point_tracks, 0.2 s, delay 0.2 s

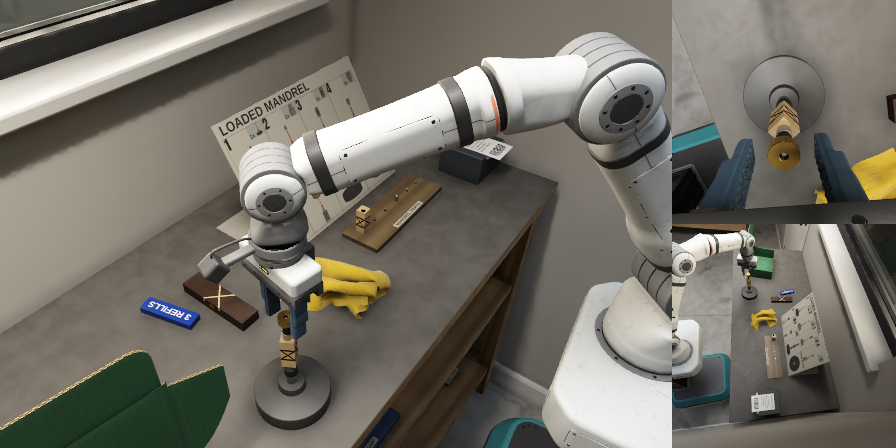R -69 127 732, 0 77 63, -68 -46 57, 45. Camera 752, 0 -77 -63
0: (278.0, 251.0, 0.656)
1: (299.7, 329.9, 0.713)
2: (269.7, 303.0, 0.751)

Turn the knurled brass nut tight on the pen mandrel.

0: (278.3, 233.9, 0.638)
1: (300.5, 316.3, 0.695)
2: (269.8, 289.4, 0.733)
